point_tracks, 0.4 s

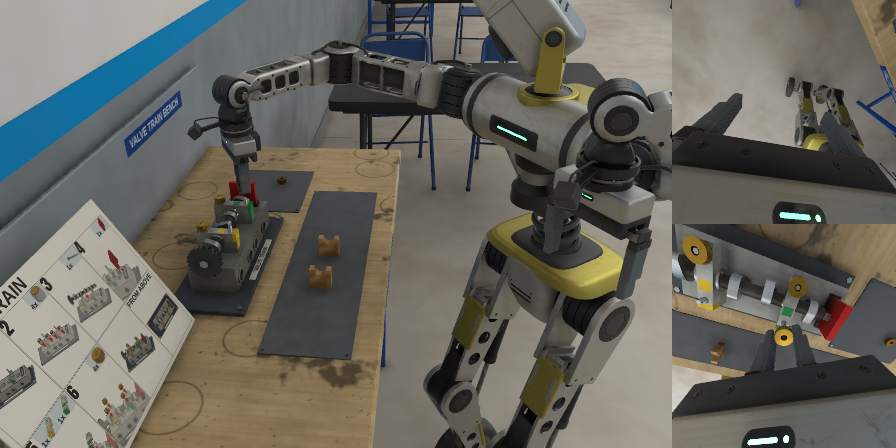R -202 -86 1324, 3 86 51, -40 -45 80, 24. L 325 53 787, 4 86 50, -46 -43 77, 110. Base. Camera 745, -4 -86 -50
0: (235.9, 132.1, 1.263)
1: (245.2, 187.8, 1.306)
2: (239.6, 179.8, 1.341)
10: (602.8, 180.4, 0.727)
11: (548.6, 240.8, 0.837)
12: (627.4, 289.6, 0.737)
base: (0.000, 0.000, 0.000)

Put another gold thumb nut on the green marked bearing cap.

0: (236.3, 135.7, 1.267)
1: (244.8, 190.2, 1.315)
2: (240.5, 184.0, 1.341)
10: (602.6, 180.1, 0.727)
11: (548.5, 240.5, 0.838)
12: (627.2, 289.2, 0.737)
